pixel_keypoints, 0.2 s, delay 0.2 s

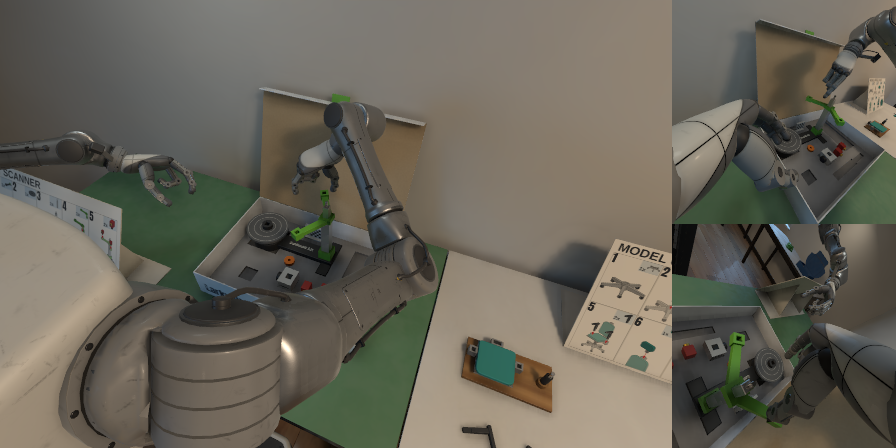R -55 -89 919, -5 56 83, -100 3 -8, 55, tips 11 3 134, 16 100 135, 7 47 81, -11 43 71. L -403 -76 904, 55 82 17, -63 54 -55, 50, tips 13 -18 134, 25 -84 135, 7 -84 135, -11 -43 72. Base. Camera 1678, 2 -70 -72

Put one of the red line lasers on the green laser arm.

R459424430475463445455461455t503516500i500483500m500500500r500500500 L314396500332464503354446498t500500500i500500500m500500500r500500500
